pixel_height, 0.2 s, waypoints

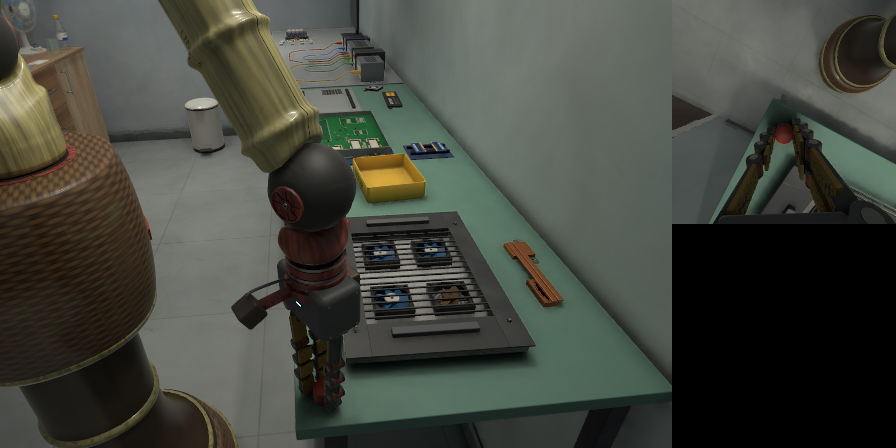R -28 467 375, 0 100 0, -59 0 81, 27. Camera 493, -1 52 85, 100 3 0

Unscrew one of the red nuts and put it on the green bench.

R323384025500500500515
